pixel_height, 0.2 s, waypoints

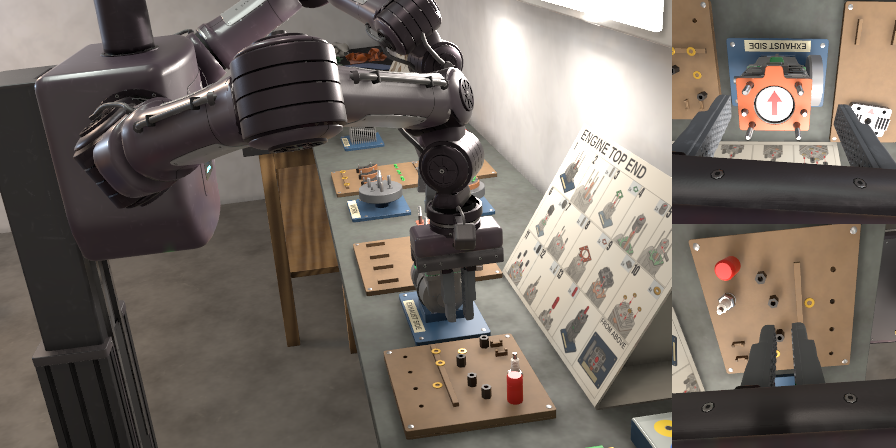R 111 502 893, 0 100 0, -100 0 -8, 12. L 101 424 1133, -11 99 0, -1 0 100, 85. Base. Camera 630, -4 38 93, 99 11 0

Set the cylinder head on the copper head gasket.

R458309128 L434177220500528498487 B500500500
